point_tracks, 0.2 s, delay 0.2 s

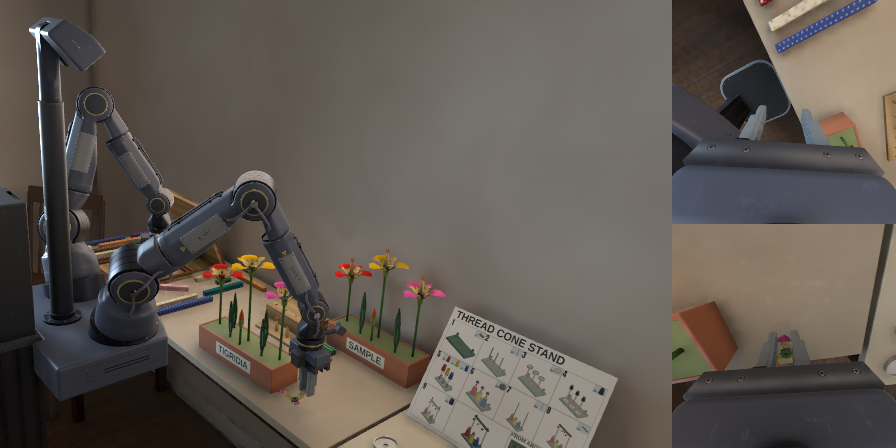R -73 411 1560, -8 95 30, 63 29 -73, 19. L -522 148 1852, -9 95 30, 97 1 25, 50. Base. Camera 925, 8 -95 -30
0: (309.2, 344.6, 1.524)
1: (301.3, 383.7, 1.574)
2: (310.5, 391.1, 1.546)
10: (159.1, 234.7, 1.816)
11: (171.3, 272.8, 1.861)
12: (146.7, 273.0, 1.843)
base: (0.000, 0.000, 0.000)

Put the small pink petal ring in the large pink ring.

0: (312.7, 307.8, 1.492)
1: (304.9, 349.2, 1.541)
2: (313.9, 355.3, 1.516)
10: (159.1, 234.7, 1.816)
11: (171.3, 272.7, 1.861)
12: (146.8, 273.0, 1.843)
